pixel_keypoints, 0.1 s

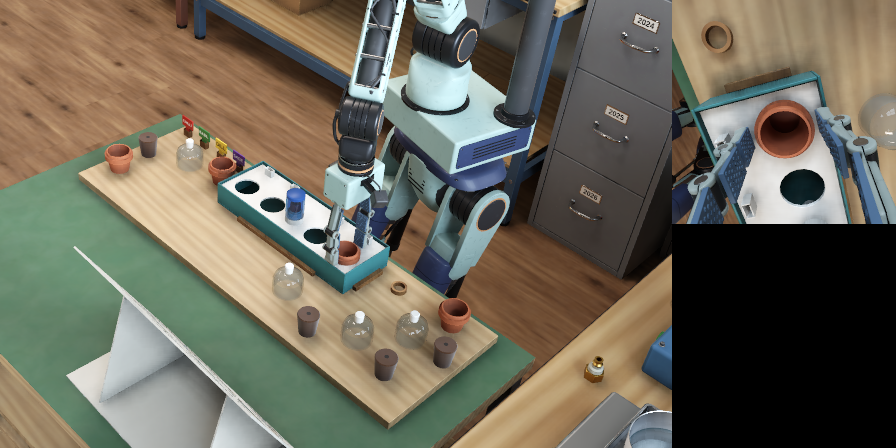R 20 39 1764, -8 77 63, -70 41 -59, 65. Base. Camera 1230, 9 -77 -63

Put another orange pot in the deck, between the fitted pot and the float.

R515449497527510498493540496 B500500500
